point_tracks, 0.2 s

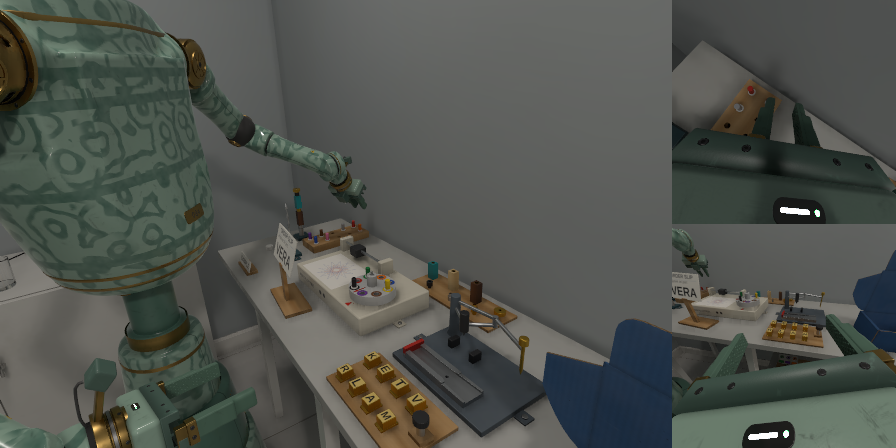R -145 212 520, 77 -21 60, 61 -2 -79, 110. L 78 -66 1328, 46 51 73, 78 16 -60, 26. Base. Camera 543, -8 -93 -35
0: (126.5, 431.1, 0.448)
1: (208.3, 370.3, 0.571)
2: (246.6, 400.1, 0.468)
10: (342.4, 182.6, 1.240)
11: (363.8, 204.3, 1.314)
12: (352.7, 202.6, 1.341)
base: (0.000, 0.000, 0.000)

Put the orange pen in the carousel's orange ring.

0: (126.6, 431.1, 0.448)
1: (208.4, 370.3, 0.571)
2: (246.8, 400.1, 0.468)
10: (342.8, 191.8, 1.282)
11: (363.0, 211.9, 1.358)
12: (352.0, 210.2, 1.385)
